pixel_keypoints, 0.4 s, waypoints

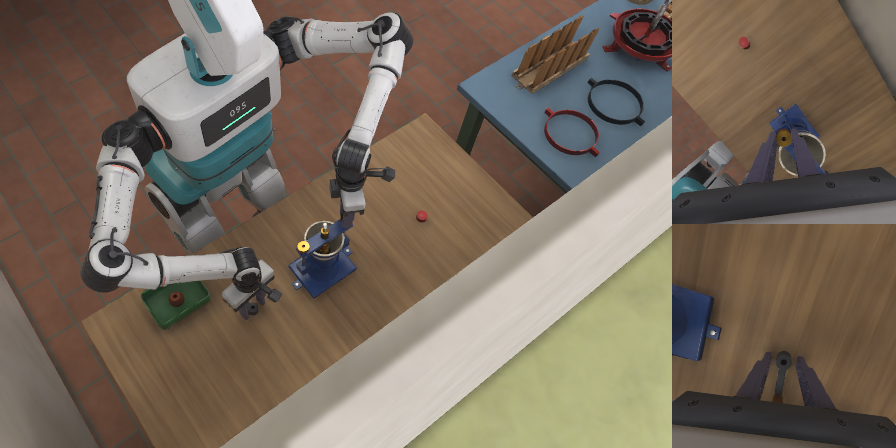R -218 218 1618, -5 49 87, -69 62 -39, 46. L 25 -16 1540, -4 49 87, 16 86 -48, 26. Base. Camera 1546, 4 -49 -87

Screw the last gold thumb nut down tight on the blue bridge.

R413597505425612504407637504 L512452504510496508509486500 B500500500
